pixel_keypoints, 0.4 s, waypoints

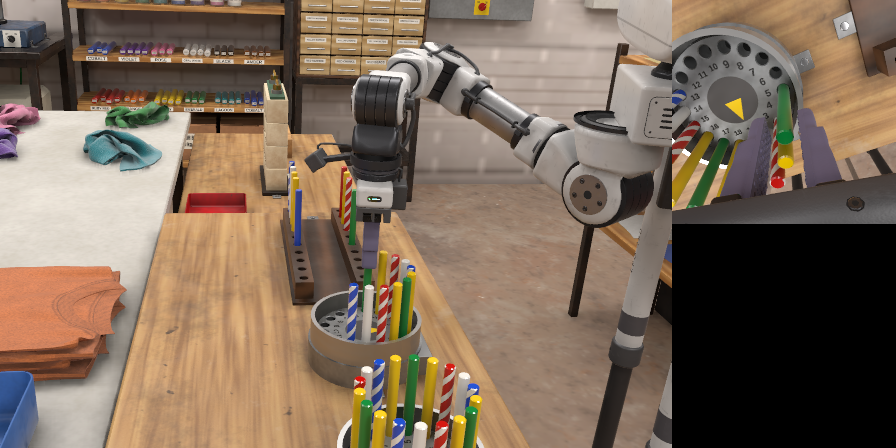R 48 45 1026, -4 92 38, 4 -38 92, 22. Base. Camera 555, 4 -93 -37

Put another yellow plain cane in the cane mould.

R533366504527494504527478504 B499499499
